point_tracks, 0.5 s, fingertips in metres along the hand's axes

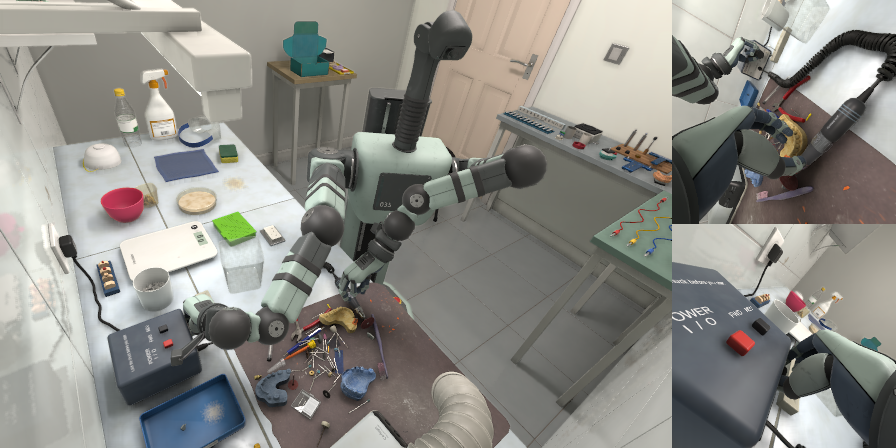R -311 218 762, -40 63 67, -50 -76 41, 2, tips 15 28 103, 14 49 103, 5 37 57, -8 34 52. L 47 169 870, -3 86 51, 88 -22 42, 30, tips 13 -18 105, 20 -61 105, 5 -60 105, -8 -34 56. Base. Camera 728, 11 -77 -62
0: (198.0, 297.5, 0.682)
1: (191.9, 329.1, 0.758)
2: (188.5, 320.3, 0.767)
3 thumb: (0.015, 0.028, 0.103)
4 index: (0.014, 0.049, 0.103)
5 middle: (0.005, 0.037, 0.057)
6 ring: (-0.008, 0.034, 0.052)
10: (357.4, 252.1, 0.808)
11: (362.8, 288.9, 0.880)
12: (345.3, 295.0, 0.860)
13 thumb: (0.013, -0.018, 0.105)
14 index: (0.020, -0.061, 0.105)
15 middle: (0.005, -0.060, 0.105)
16 ring: (-0.008, -0.034, 0.056)
base: (0.000, 0.000, 0.000)

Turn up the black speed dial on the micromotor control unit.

0: (191.4, 281.4, 0.704)
1: (191.8, 326.5, 0.758)
2: (189.0, 319.9, 0.771)
3 thumb: (0.015, 0.046, 0.096)
4 index: (0.017, 0.033, 0.097)
5 middle: (0.006, 0.038, 0.053)
6 ring: (-0.008, 0.035, 0.048)
10: (357.7, 252.0, 0.808)
11: (363.0, 288.9, 0.880)
12: (345.6, 294.9, 0.859)
14 index: (0.020, -0.060, 0.105)
16 ring: (-0.008, -0.033, 0.056)
